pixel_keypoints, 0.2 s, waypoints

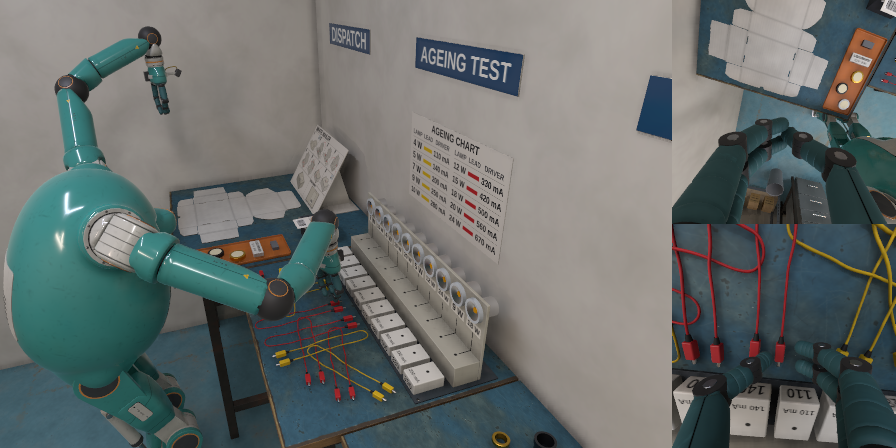R -12 202 1346, 8 88 47, -48 -38 79, 24, tips 0 -21 145, 12 20 146, -12 20 146. L -604 -402 1635, 4 89 45, 54 36 -76, 0, tips 0 6 145, 12 -3 146, -12 -3 146. Base. Camera 824, -3 -89 -45

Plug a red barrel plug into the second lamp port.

R491555503500614501490600506t500500500i500500500m500500500 L322276500329329497328327502t500499499i500501499m500501499 B499500500
